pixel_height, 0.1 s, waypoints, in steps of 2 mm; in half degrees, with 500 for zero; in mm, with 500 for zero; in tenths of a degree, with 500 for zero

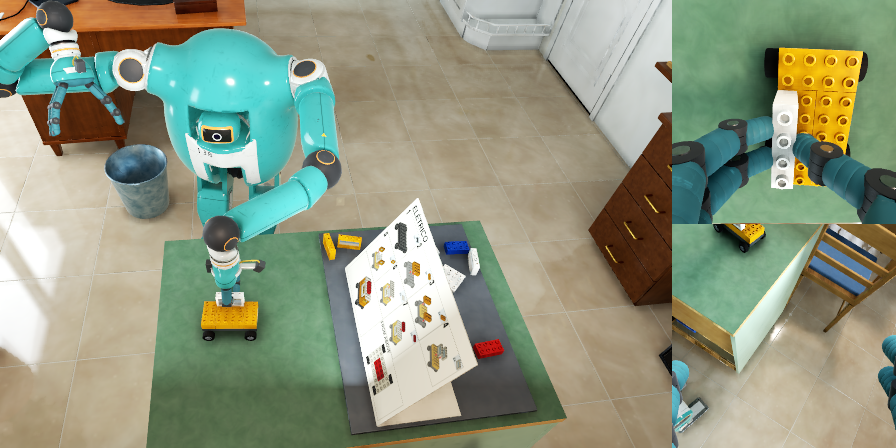R -520 770 946, 26 77 -58, -72 -25 -65, 126, tips 0 -75 146, 12 74 147, -12 74 147. L -170 1013 652, -1 100 5, 3 5 -100, 9, tips 0 13 145, 12 -13 146, -12 -13 146. Base. Camera 1964, 6 75 66, 100 -8 0

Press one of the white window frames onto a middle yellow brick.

R086122597500500500500 L230296470499499500491t500474486i500522490m500523489 B500500500
